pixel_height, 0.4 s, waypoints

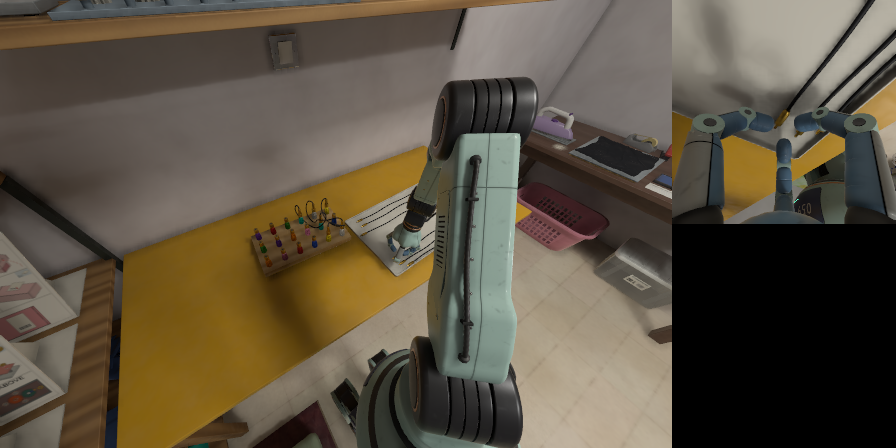R 226 690 454, -9 99 -7, 57 0 -82, 26, tips 0 -21 133, 18 10 133, -18 10 132. Base. Head -34 49. Camera 713, 0 75 66, 100 0 0

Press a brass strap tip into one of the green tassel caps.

R397254020500500500499t500501500i499499500m501499500 B500500500 E500500
